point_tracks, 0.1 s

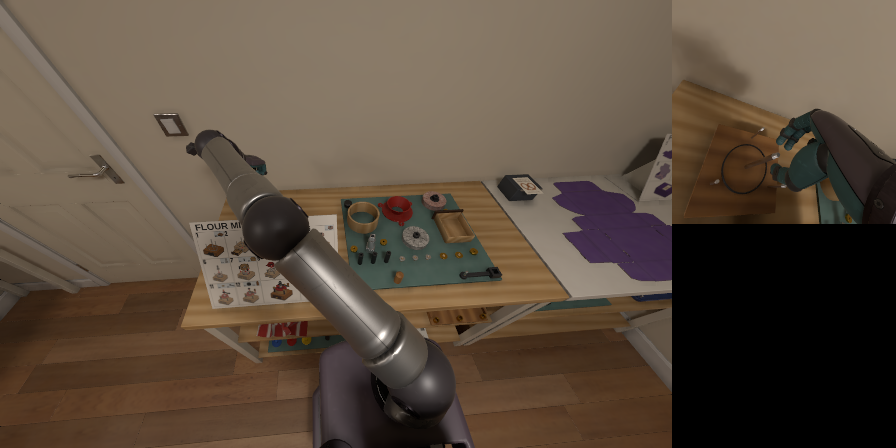R -287 -142 779, 0 65 76, 25 -74 63, 28, tips 15 25 124, 23 68 125, 6 68 125, -10 40 66, -22 39 59. Base. Camera 748, 0 -65 -76
0: (241.5, 151.4, 0.688)
1: (249.1, 186.4, 0.764)
2: (255.6, 177.9, 0.794)
3: (0.015, 0.025, 0.124)
4: (0.023, 0.068, 0.125)
5: (0.006, 0.068, 0.125)
6: (-0.010, 0.040, 0.066)
7: (-0.022, 0.039, 0.059)
base: (0.000, 0.000, 0.000)

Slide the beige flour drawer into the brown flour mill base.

0: (244.0, 157.9, 0.705)
1: (251.1, 191.5, 0.782)
2: (257.6, 183.0, 0.812)
7: (-0.021, 0.039, 0.060)
